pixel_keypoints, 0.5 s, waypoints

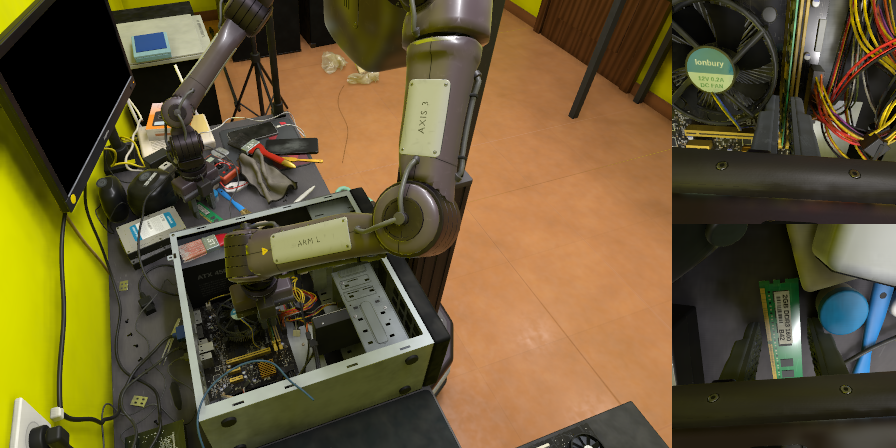R -350 -40 1280, 1 70 72, 67 -53 51, 40. L -138 197 985, 2 67 74, 94 -26 22, 8. Base. Camera 901, 0 -70 -72

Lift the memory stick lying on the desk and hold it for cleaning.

R359424500361483503374471496 L424592501439638502423645500 B500500500
